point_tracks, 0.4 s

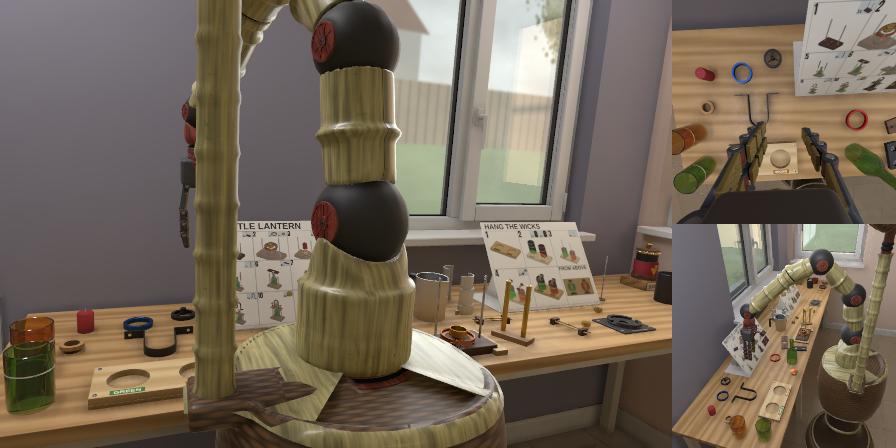R -309 28 1086, -8 97 25, 93 -2 36, 57. Base. Camera 486, 6 -99 -16
0: (201.3, 183.8, 1.056)
1: (183.6, 235.7, 1.072)
2: (218.0, 234.8, 1.100)
base: (0.000, 0.000, 0.000)

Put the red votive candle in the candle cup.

0: (153.5, 186.2, 1.080)
1: (136.3, 237.3, 1.092)
2: (171.3, 236.6, 1.120)
